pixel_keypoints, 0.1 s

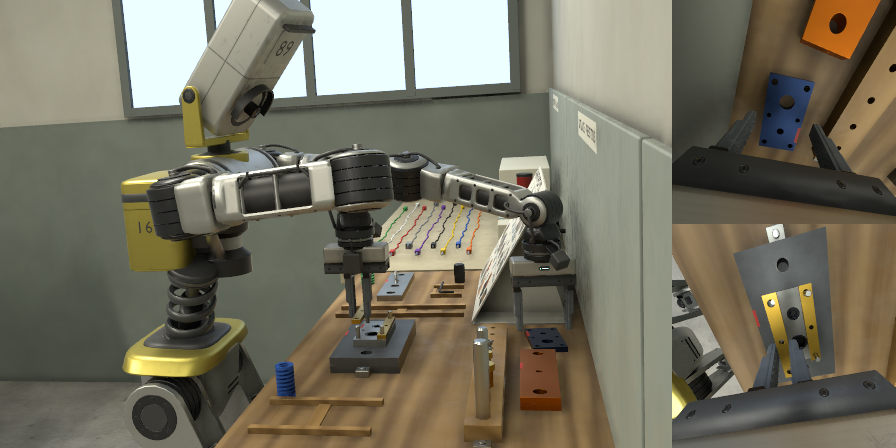R 44 156 1522, 7 98 16, 97 -3 -22, 15. L 377 179 1525, 7 98 16, -99 5 11, 75. Base. Camera 485, -7 -98 -16

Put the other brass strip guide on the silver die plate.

R519533499518630499529630501 L703549500677647500734644500 B500500500
